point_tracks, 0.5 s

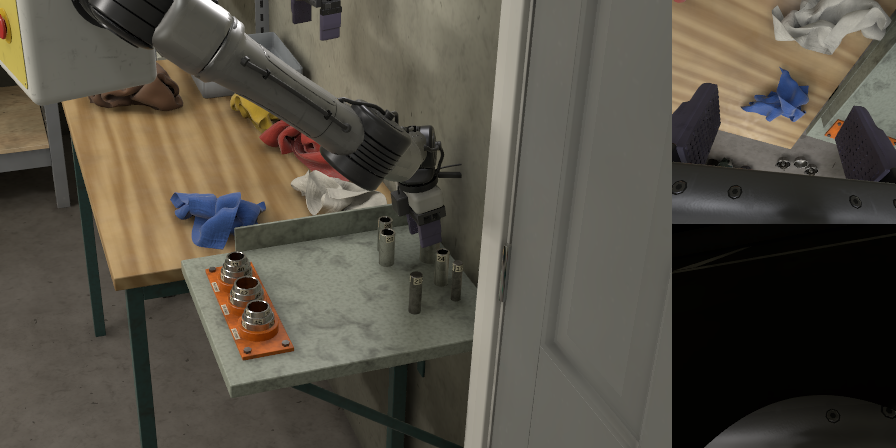R 157 14 1982, 16 82 55, 33 48 -81, 38. L -39 -377 2117, -1 87 50, 51 43 -74, 94. Camera 1057, 1 -87 -50
0: (415.8, 173.3, 1.916)
1: (417.4, 222.9, 2.006)
2: (430.6, 238.7, 1.958)
10: (314.5, -39.2, 2.057)
11: (330.0, 32.5, 2.075)
12: (299.8, 14.4, 2.159)

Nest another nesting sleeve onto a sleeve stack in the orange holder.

0: (416.1, 167.0, 1.910)
1: (419.4, 219.0, 1.993)
2: (429.2, 230.7, 1.958)
